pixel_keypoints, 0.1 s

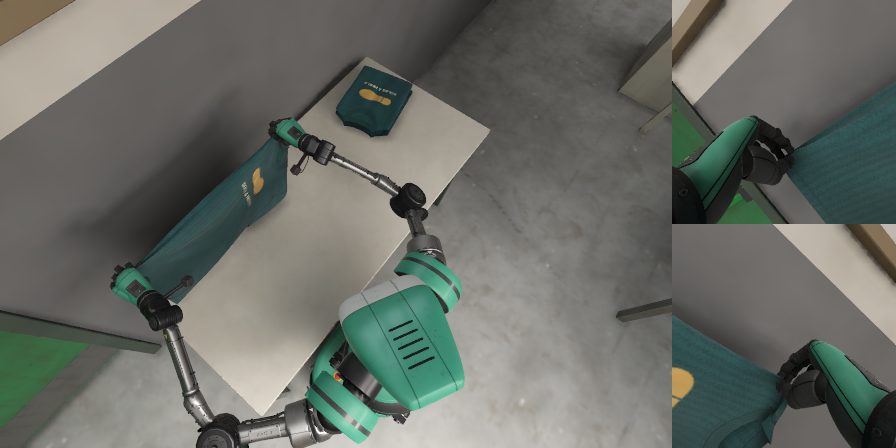R -209 -299 1251, -53 -8 85, -58 -69 -43, 0, tips 15 44 122, 19 59 125, 5 58 125, -12 53 122, -28 55 109. L -590 142 1062, -53 -8 85, 58 69 43, 1, tips 18 -43 123, 25 -59 126, 4 -59 126, -13 -52 122, -28 -54 109. Base. Camera 2248, 0 -40 -92

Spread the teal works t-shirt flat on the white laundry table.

R460372505447382505444376506t504525487i500482492m500491496r500500500l500500500 L308595504307585503304580507t501473486i495520492m500511495r500499500l500500500 B500500500
